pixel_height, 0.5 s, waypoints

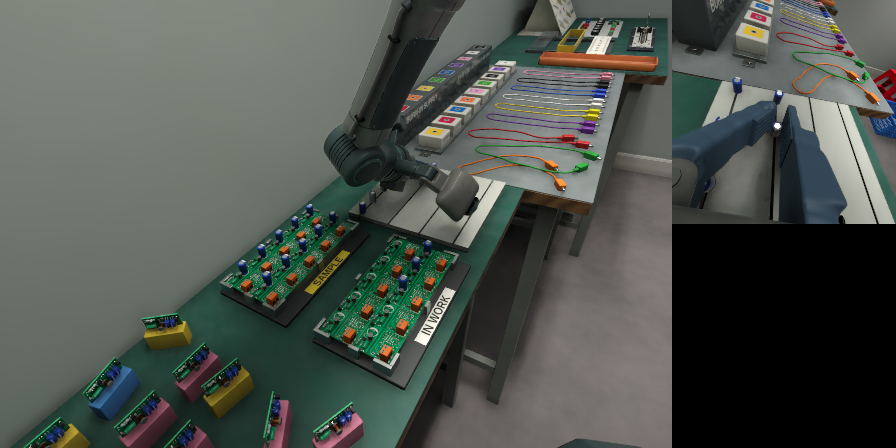R 153 392 691, 59 52 62, 73 -3 -68, 11. Base. Camera 424, -5 59 81, 100 9 0

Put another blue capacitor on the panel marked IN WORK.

R427160059500501502489 B500500500
